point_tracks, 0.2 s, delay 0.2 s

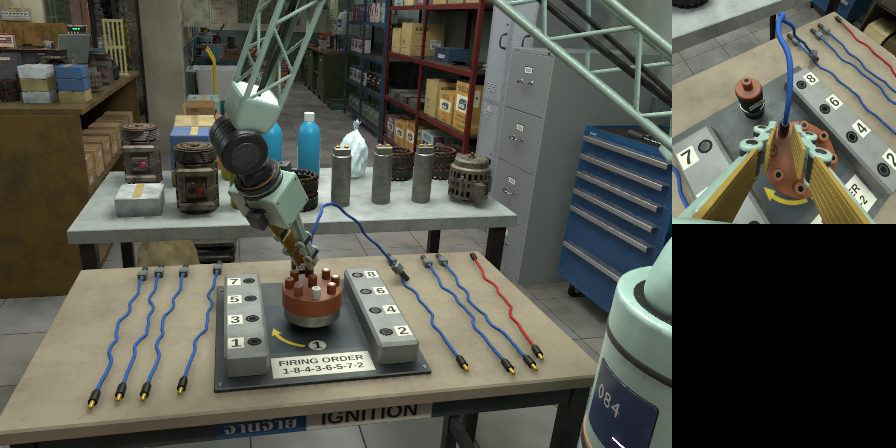R -70 71 1210, 29 62 72, 83 22 -52, 24. Base. Camera 655, 3 -94 -35
0: (282.9, 221.2, 1.123)
1: (294.8, 253.1, 1.221)
2: (310.9, 258.1, 1.198)
base: (0.000, 0.000, 0.000)

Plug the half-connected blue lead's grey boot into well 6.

0: (283.9, 185.7, 1.084)
1: (294.5, 223.5, 1.180)
2: (311.4, 228.1, 1.156)
